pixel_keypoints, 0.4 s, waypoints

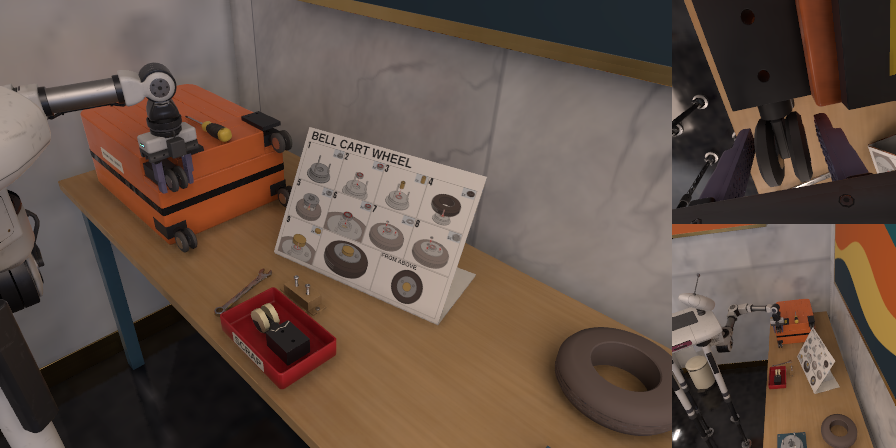R -352 -92 1180, 0 84 55, 74 -37 56, 53. Base. Camera 745, 0 -84 -55

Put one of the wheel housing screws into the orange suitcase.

R329348490322434489355416493 B500500500
